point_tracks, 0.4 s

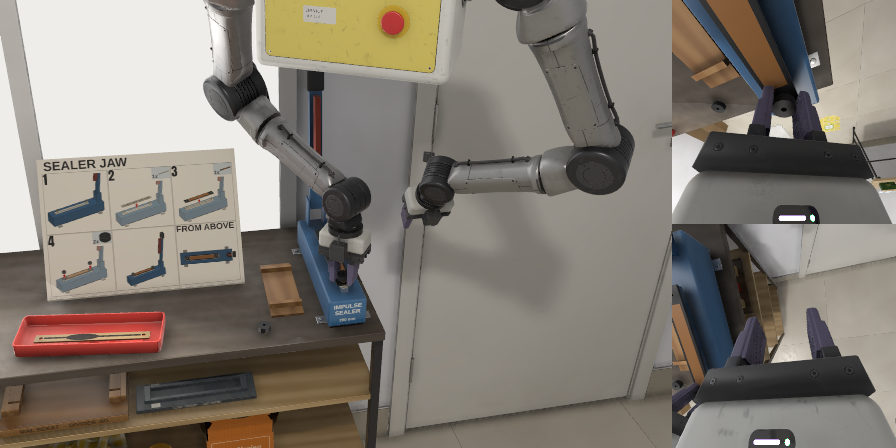R 183 -14 1722, -15 43 89, 98 -8 20, 52. L 16 103 1608, -3 87 49, 93 20 -30, 26. Base. Camera 979, 3 -87 -49
0: (432.5, 190.9, 1.616)
1: (402.7, 217.8, 1.715)
2: (433.8, 215.1, 1.730)
10: (344.8, 222.0, 1.549)
11: (353.4, 275.5, 1.601)
12: (332.3, 270.6, 1.615)
base: (0.000, 0.000, 0.000)

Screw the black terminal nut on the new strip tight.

0: (432.5, 191.2, 1.615)
1: (402.7, 218.1, 1.714)
2: (433.8, 215.4, 1.729)
10: (344.4, 222.2, 1.549)
11: (349.5, 276.2, 1.598)
12: (335.5, 270.2, 1.617)
